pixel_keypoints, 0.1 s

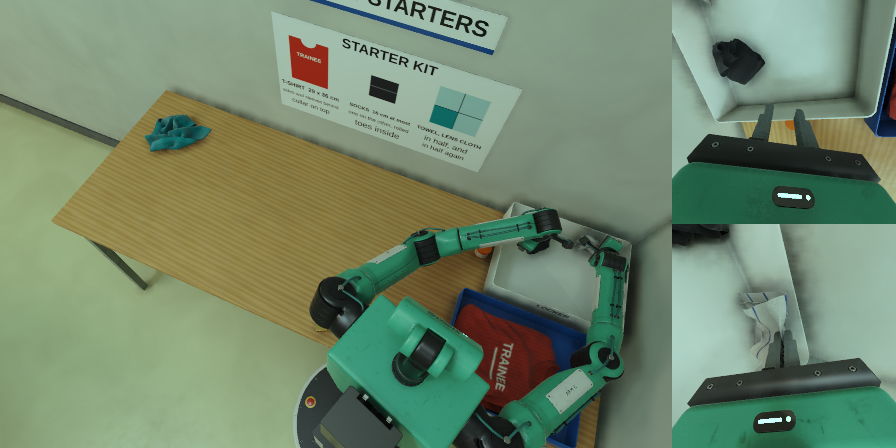R 959 76 1542, 40 -26 88, 37 -83 -41, 2. L 648 67 1455, 12 33 94, -67 72 -17, 31. Base. Camera 2303, 3 -48 -88

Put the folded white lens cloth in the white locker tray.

R764552505758537504760534507 L699511500 B500500500
